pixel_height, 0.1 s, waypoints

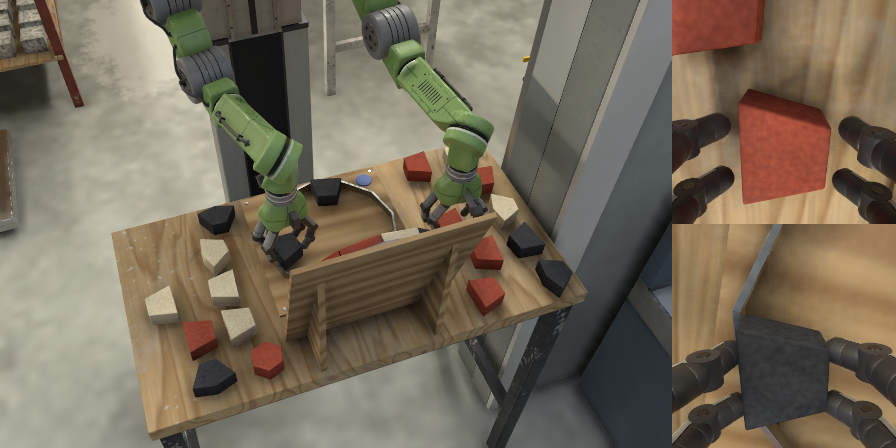R -105 1110 865, 0 100 0, 82 0 57, 47, tips 18 -31 146, 18 32 146, -18 31 146, -18 -31 146. L 241 1126 938, 0 100 0, -95 0 -30, 63, tips 18 40 146, 18 -40 146, -18 -40 146, -18 40 147. Base. Camera 1161, 0 77 64, 100 0 0

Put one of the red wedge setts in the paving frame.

R286246043501500501485t500520494i500470490m500470490r500529490 L450221035500499500499t500500500i500500500m500500500r500500500 B500500500
